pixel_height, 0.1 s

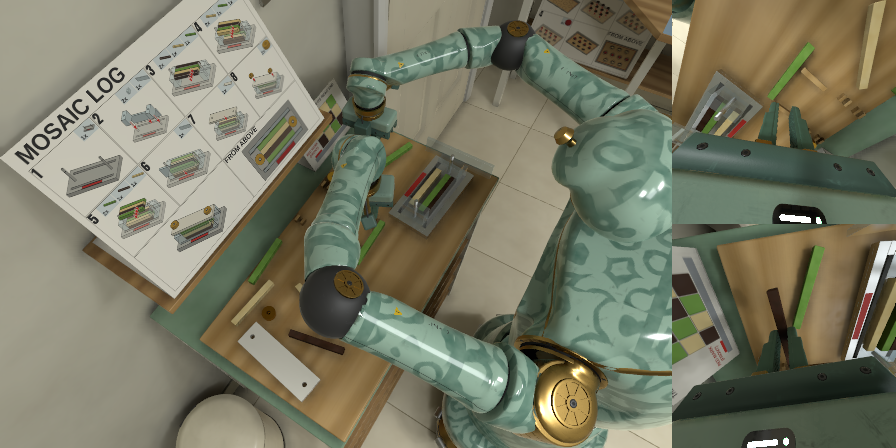R 16 880 698, 1 100 -1, 89 -1 -46, 12. L 5 851 502, 6 99 8, -99 5 14, 16. Base. Camera 972, -6 87 49, 100 7 0

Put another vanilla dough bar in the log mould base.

R389150113498509497499 L346230107494476502500 B500500500
